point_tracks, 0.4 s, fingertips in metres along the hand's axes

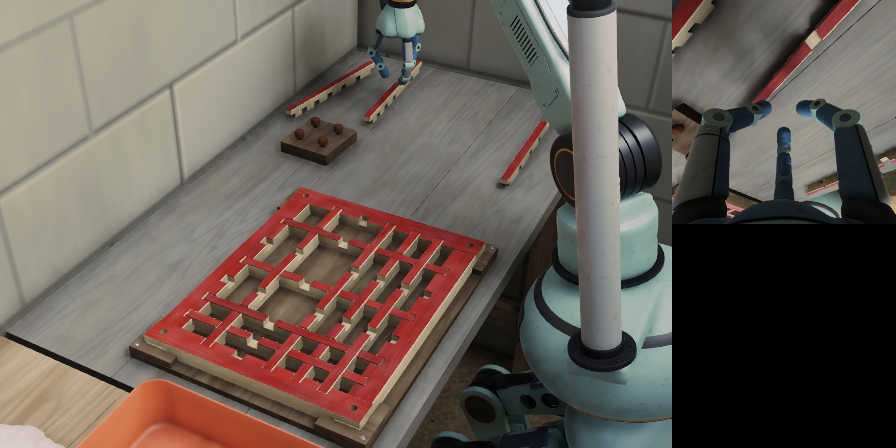R 126 -309 1833, -1 82 58, 98 13 -17, 34, tips 0 -25 146, 21 13 147, -21 12 147. Base. Camera 889, 0 -82 -58
0: (399.7, 16.1, 1.764)
1: (383.9, 70.5, 1.838)
2: (409.8, 73.1, 1.829)
3 thumb: (0.000, -0.025, 0.146)
4 index: (0.021, 0.013, 0.147)
5 middle: (-0.021, 0.012, 0.147)
base: (0.000, 0.000, 0.000)

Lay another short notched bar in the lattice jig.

0: (398.7, 15.7, 1.817)
1: (384.4, 67.3, 1.896)
2: (408.3, 72.0, 1.878)
5 middle: (-0.022, 0.013, 0.147)
